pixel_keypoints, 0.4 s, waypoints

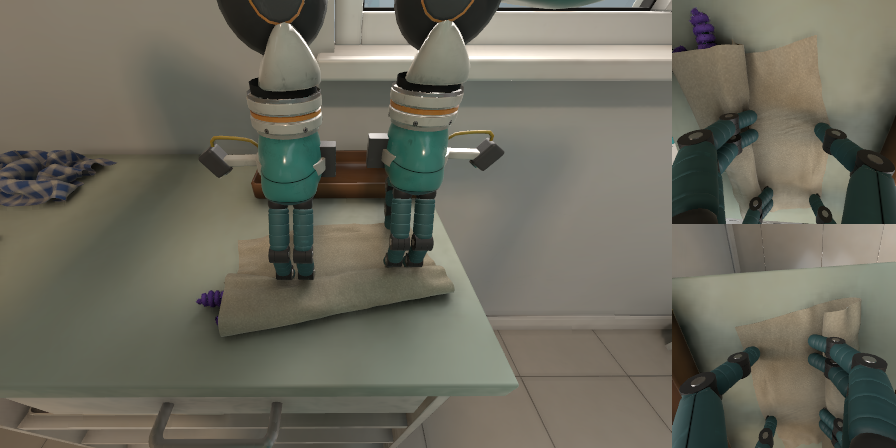R 77 17 326, 0 77 64, -1 64 -77, 53, tips 0 -35 145, 12 34 147, -12 35 147. L -43 28 315, -1 77 64, 1 -64 77, 63, tips 0 43 146, 12 -37 147, -12 -37 146. Base. Head 0 42. Camera 1049, 0 -74 -67

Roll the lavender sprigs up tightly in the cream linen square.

R578389503554491511564556490t500494500i500502500m500503500 L454404492469500510459585473t500507500i500495500m500490500 B500500500
